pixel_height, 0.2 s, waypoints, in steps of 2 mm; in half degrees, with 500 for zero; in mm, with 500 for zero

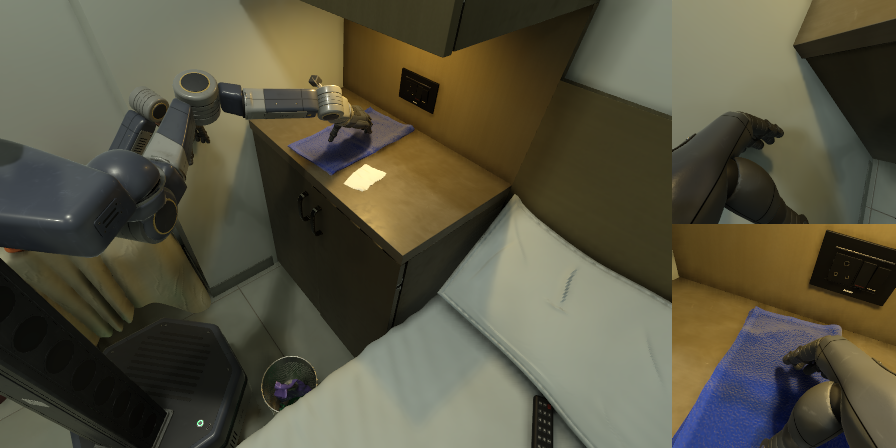R 32 578 964, -18 90 39, 82 -9 57, 96, tips 15 -11 123, 21 101 126, 4 104 125, -13 104 122, -28 102 104. L -427 619 923, 0 100 0, -14 0 -99, 96, tips 15 12 123, 21 -106 124, 4 -106 125, -13 -107 122, -28 -104 102. Camera 1417, 0 72 70, 100 0 0

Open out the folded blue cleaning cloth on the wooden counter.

R347133412501500500500t500500500i500503499m500500500r500500500l501500500 L197149400500500500500t500500500i500500500m500500500r500500500l499499500
